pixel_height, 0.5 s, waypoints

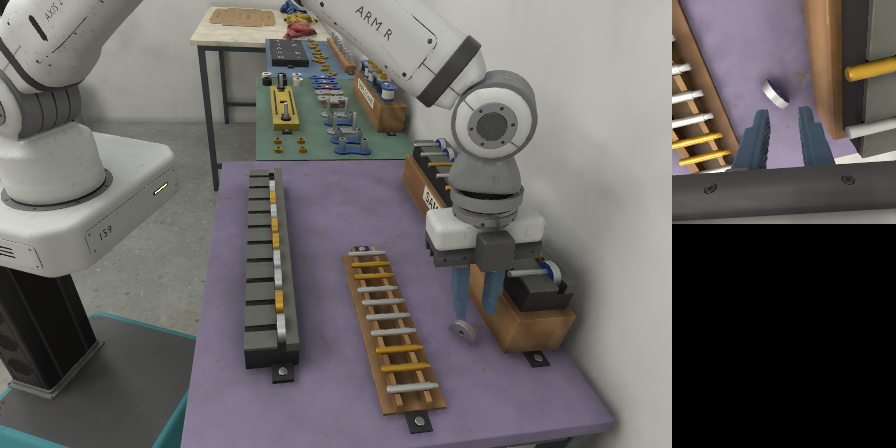R 187 344 349, 15 98 -10, 99 -14 6, 24. Camera 404, 4 57 82, 100 -7 0

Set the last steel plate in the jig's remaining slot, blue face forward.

R469314042500441500500
